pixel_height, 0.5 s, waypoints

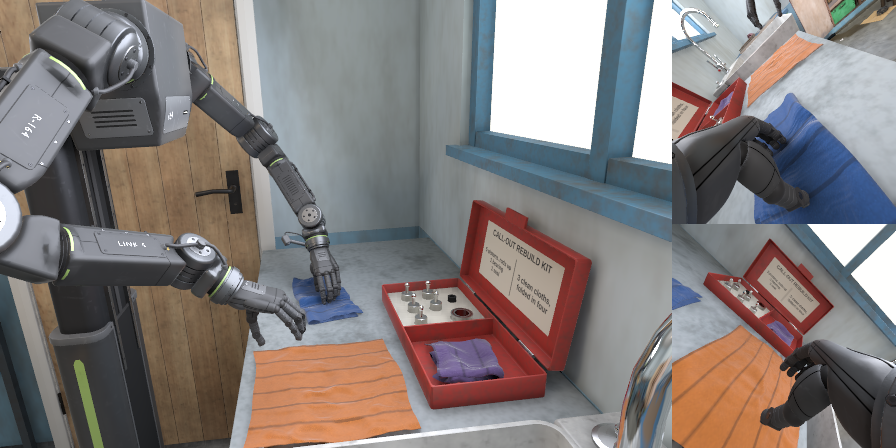R -118 397 685, 21 98 2, 97 -21 10, 53, tips 13 6 105, 18 72 106, 3 73 106, -11 73 103, -23 74 92. L -63 501 1059, 0 100 -1, -31 1 95, 65, tips 12 -1 105, 17 -79 106, 3 -79 105, -11 -73 102, -23 -74 91. Base. Camera 514, -1 28 96, 100 5 0

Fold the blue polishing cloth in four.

R278333116500500500499t500500500i500500500m500500500r500500500l500500499 L318289009500478500499t500501500i500500500m500502500r500500500l500501500 B500500500
